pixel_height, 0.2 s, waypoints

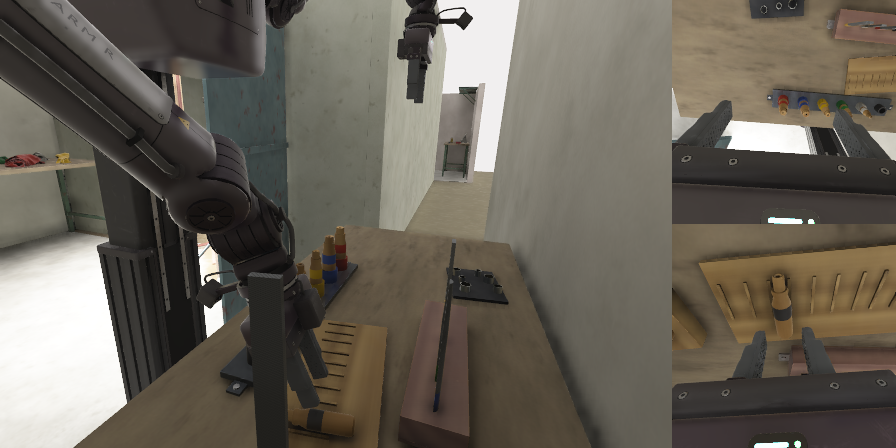R -23 302 340, 37 93 -7, 19 0 98, 38. L 176 -70 792, 0 100 0, -34 0 -94, 110. Base. Camera 379, 1 28 96, 100 -2 0

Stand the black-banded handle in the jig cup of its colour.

R313389066 L414095449500500500500
